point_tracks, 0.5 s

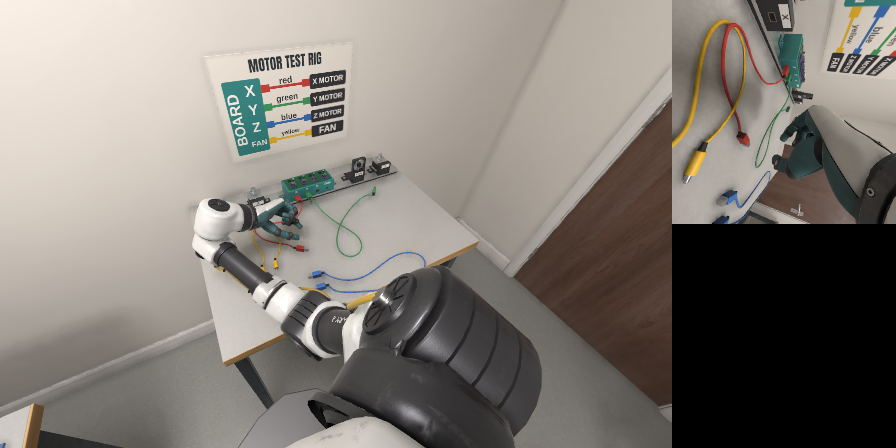R -108 18 744, 77 50 40, 11 -71 69, 13, tips 15 27 124, 15 67 125, 6 44 74, -10 40 66, -22 39 59. Base. Head -58 45. Camera 632, 3 -70 -72
0: (256.7, 206.5, 0.696)
1: (294.2, 234.2, 0.733)
2: (296.7, 225.4, 0.756)
3: (0.015, 0.027, 0.124)
4: (0.015, 0.067, 0.125)
5: (0.006, 0.044, 0.074)
6: (-0.010, 0.040, 0.066)
7: (-0.022, 0.039, 0.059)
base: (0.000, 0.000, 0.000)
head: (-1.011, 0.777)

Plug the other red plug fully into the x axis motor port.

0: (258.7, 217.1, 0.724)
1: (294.7, 243.5, 0.760)
2: (297.1, 234.7, 0.783)
7: (-0.021, 0.039, 0.059)
head: (-1.010, 0.777)
